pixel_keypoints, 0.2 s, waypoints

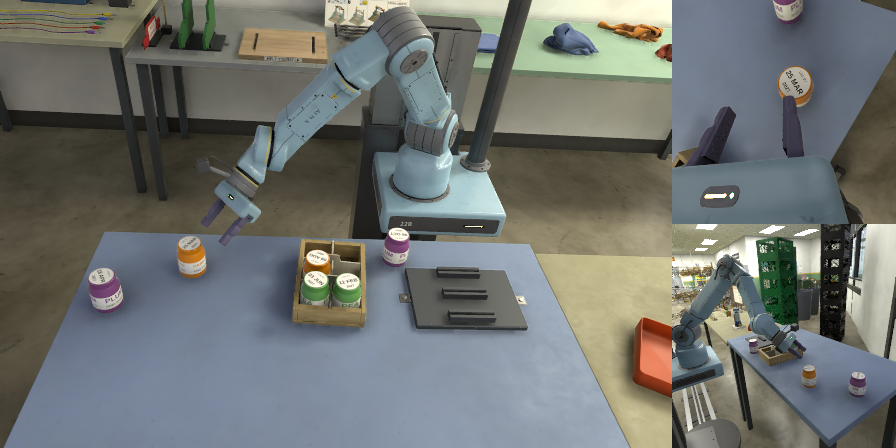R -256 -4 1066, -63 77 -2, -64 -51 57, 59. Camera 803, 7 -78 -63

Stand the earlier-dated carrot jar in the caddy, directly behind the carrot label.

R386429500356512509340480511
